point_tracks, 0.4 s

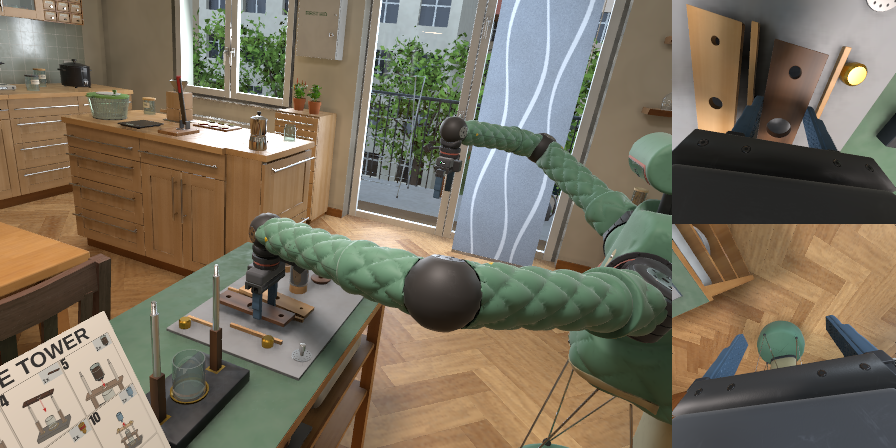R 364 -112 1553, -9 93 35, 51 -26 82, 110. L -179 212 1142, -9 93 35, -40 29 -87, 55. Base. Camera 660, 10 -93 -35
0: (447.7, 155.6, 1.511)
1: (435.2, 194.0, 1.500)
2: (447.2, 186.5, 1.606)
10: (265.5, 264.2, 1.100)
11: (255.3, 314.1, 1.109)
12: (271.5, 300.7, 1.175)
base: (0.000, 0.000, 0.000)

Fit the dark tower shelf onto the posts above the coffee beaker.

0: (448.0, 155.5, 1.511)
1: (435.4, 193.9, 1.499)
2: (447.4, 186.5, 1.606)
10: (258.4, 237.6, 1.028)
11: (253.3, 291.0, 1.040)
12: (259.4, 278.4, 1.100)
